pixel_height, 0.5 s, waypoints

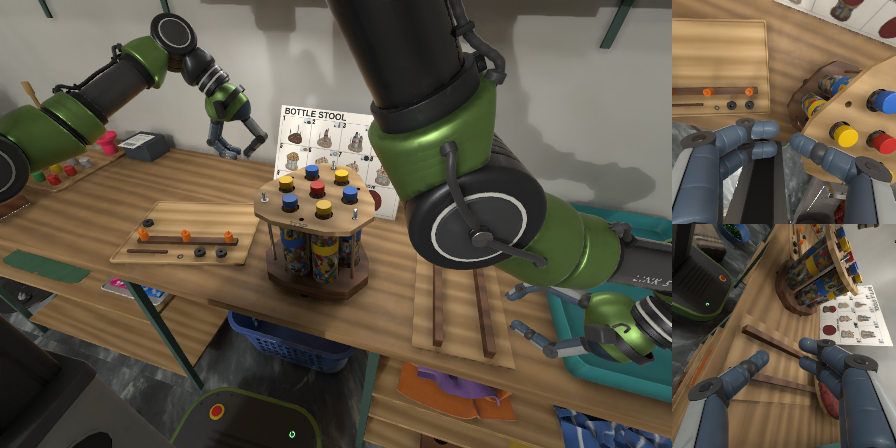R 302 426 290, -62 54 58, -3 -75 66, 32, tips 0 -25 145, 12 24 147, -12 24 147. L -209 325 622, 7 100 -1, 99 -7 -13, 10, tips 0 14 130, 12 -13 130, -12 -13 131. Base. Camera 604, 0 64 77, 100 0 0

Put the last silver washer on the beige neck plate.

R520310178500500500499t500500500i500500500m500500500 L186210154500514501501t500500500i500500500m500500500 B500500500
